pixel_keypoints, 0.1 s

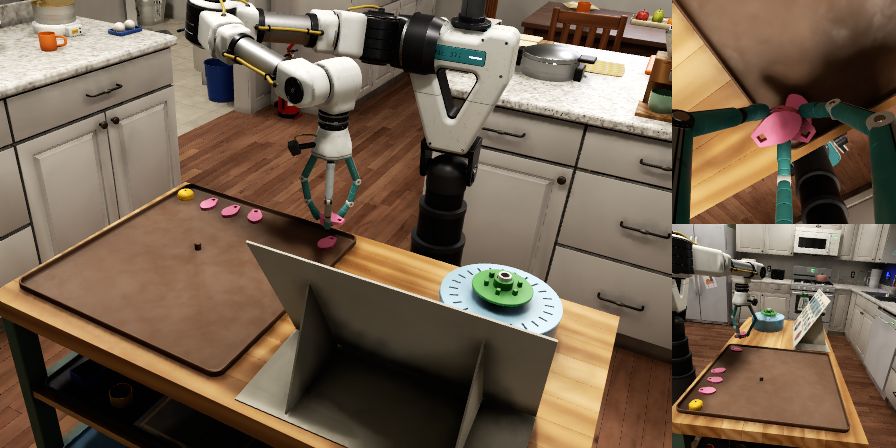R -17 -12 1306, -5 86 50, 3 -50 86, 34, tips 0 -23 198, 20 12 199, -20 12 199. Base. Camera 728, 5 -86 -50

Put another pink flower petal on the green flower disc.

R530416461529505468523491458t500507498i488494497m513493496 B500500500
